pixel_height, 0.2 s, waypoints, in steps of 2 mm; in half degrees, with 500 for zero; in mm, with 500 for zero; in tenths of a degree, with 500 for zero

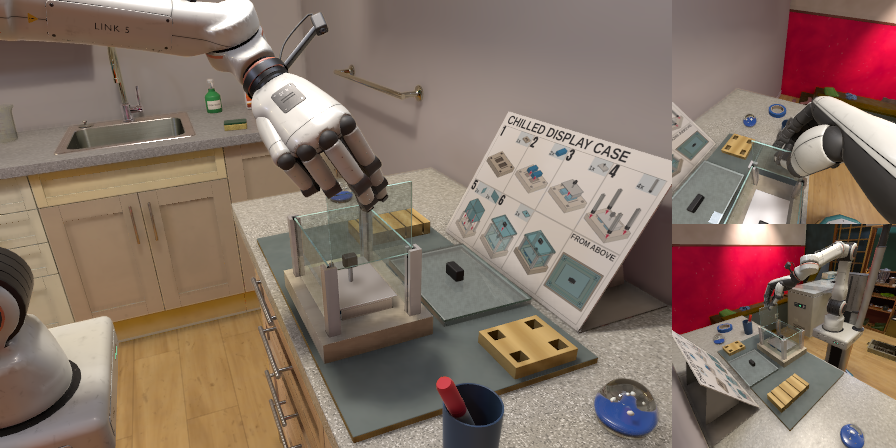R 30 257 654, 47 88 8, 30 -7 -95, 0, tips 21 57 176, 33 75 178, 9 75 178, -15 61 80, -31 60 72. Base. Camera 1430, -2 42 91, 100 6 0

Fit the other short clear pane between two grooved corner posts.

R367191586t501518493i499491496m499490494r500500499l501500500 B500500500
